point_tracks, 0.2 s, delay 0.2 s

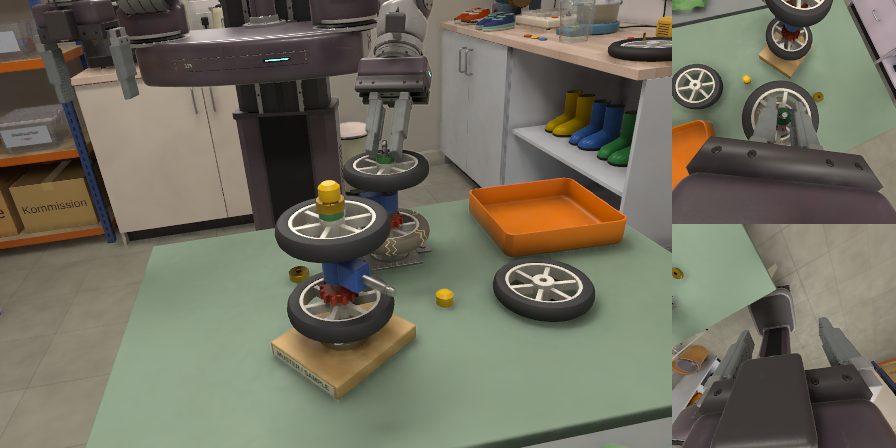R -354 -197 756, 9 89 45, -99 2 16, 94. L 66 -105 691, -16 97 -19, -93 -8 35, 23. Camera 394, -9 -89 -45
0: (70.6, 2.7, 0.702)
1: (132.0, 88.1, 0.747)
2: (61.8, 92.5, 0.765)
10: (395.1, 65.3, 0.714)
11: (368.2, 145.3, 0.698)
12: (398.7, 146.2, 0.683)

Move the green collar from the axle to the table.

0: (70.7, 2.7, 0.702)
1: (132.1, 88.1, 0.747)
2: (61.8, 92.5, 0.764)
10: (395.2, 48.0, 0.703)
11: (371.7, 128.9, 0.686)
12: (393.4, 129.4, 0.675)
